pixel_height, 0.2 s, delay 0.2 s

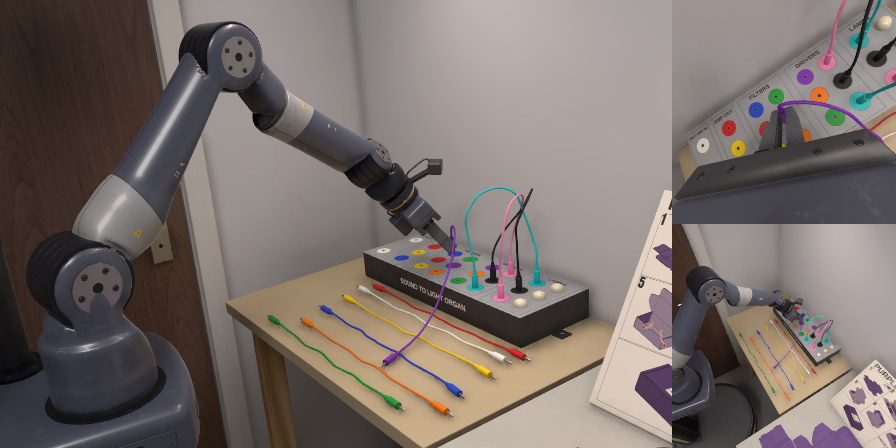R 157 454 1252, 60 79 15, 23 1 -97, 9. Base. Camera 554, -3 30 95, 99 11 0

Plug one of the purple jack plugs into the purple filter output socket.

R447248091498500500491 B500500500
